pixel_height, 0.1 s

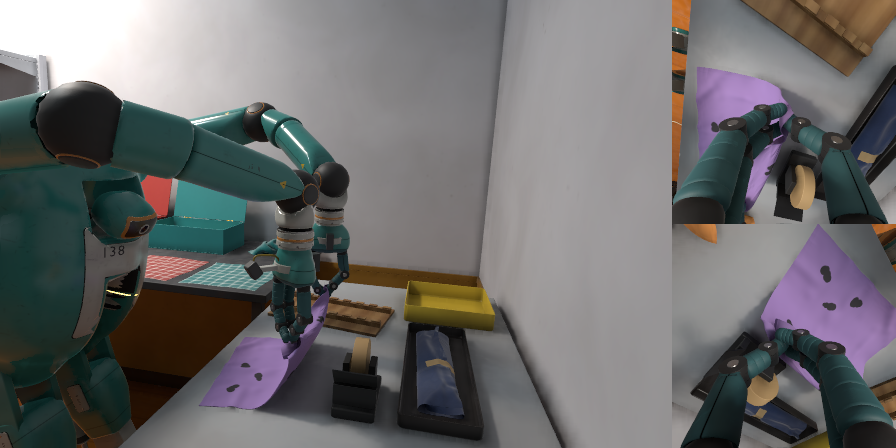R -59 301 680, 0 100 0, -59 0 81, 0, tips 0 -3 145, 12 -1 144, -12 8 148. L -9 291 880, -1 100 8, 99 0 11, 0, tips 0 5 145, 12 -5 147, -12 -2 147. Base. Camera 420, 1 17 99, 100 -5 0

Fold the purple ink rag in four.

R291332118500500500500t500514492i500494497m500485493 L324289129500500499500t500486493i500513494m500513494
